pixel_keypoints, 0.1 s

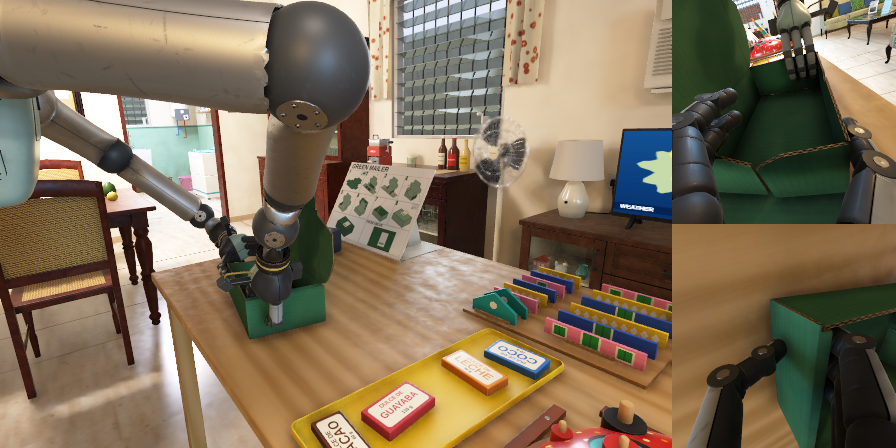R -135 186 776, -16 79 60, -43 -60 68, 4, tips 0 -6 143, 23 17 147, 0 16 146, -23 15 146. L -218 100 974, 53 31 -79, -81 46 -36, 97, tips 0 65 146, 23 -52 147, 0 -50 147, -23 -65 145. Base. Camera 411, -4 -97 -25

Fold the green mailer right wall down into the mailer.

R435575499434643502431632497t500514493i500485493m500488495r500490496 L398537503390578500434546506t500500500i500496500m500496500r500509502 B500500500
